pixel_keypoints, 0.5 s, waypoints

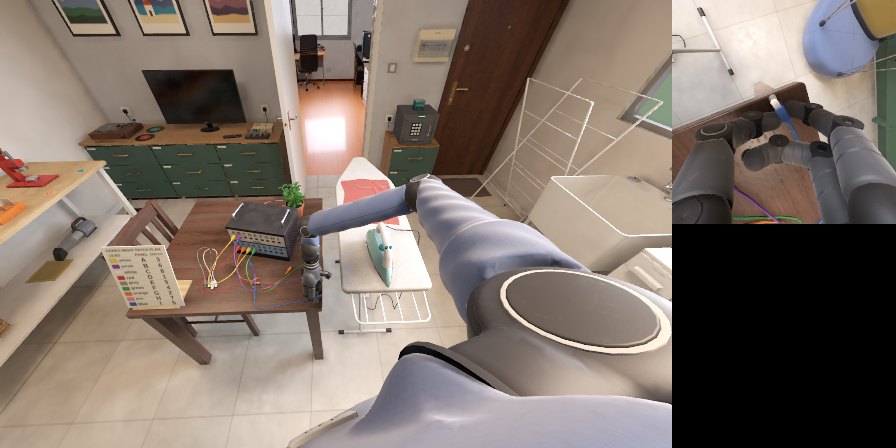R -98 330 1062, 1 88 47, -35 45 -82, 0, tips 0 -14 167, 15 10 174, -15 -25 119. Base. Camera 1736, 0 -72 -69

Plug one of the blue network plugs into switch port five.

R473570499476598499474603499t500509496i500486493m500500500 B500500500
